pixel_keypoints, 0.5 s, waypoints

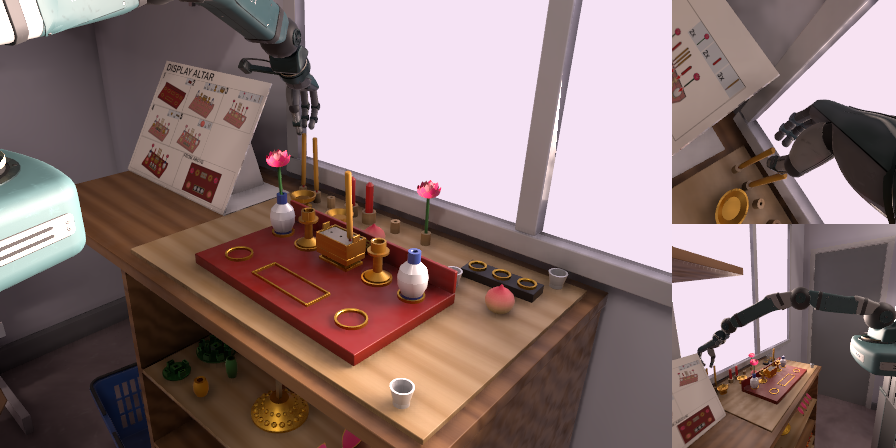R -70 -215 1254, 2 88 47, 39 -44 81, 26, tips 15 26 125, 24 67 125, 7 67 125. Base. Camera 509, 1 -91 -42

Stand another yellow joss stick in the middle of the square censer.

R465289512464373514471365509t500505499i500500500m500498499 B500500501
